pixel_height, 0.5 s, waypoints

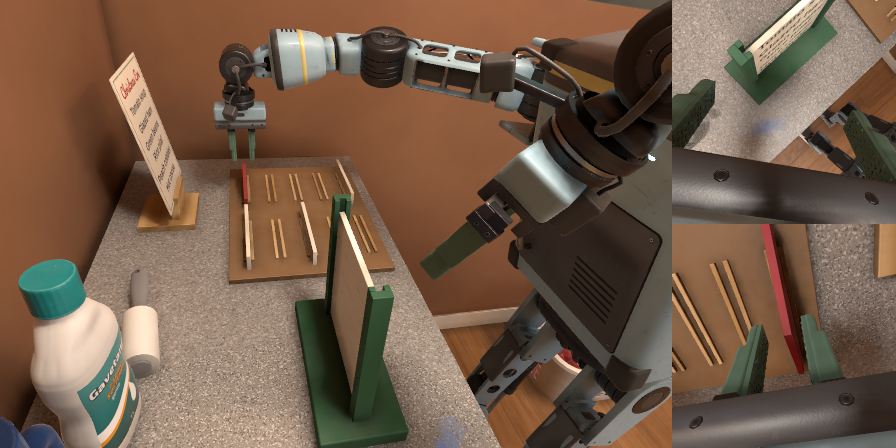R -191 433 917, 1 100 1, -98 1 -20, 30. L 145 225 328, -34 88 32, 68 -1 73, 110. Base. Camera 550, 4 56 83, 100 -7 0

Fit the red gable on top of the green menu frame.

R243170074500500500500 L469236325500500500500 B500500500
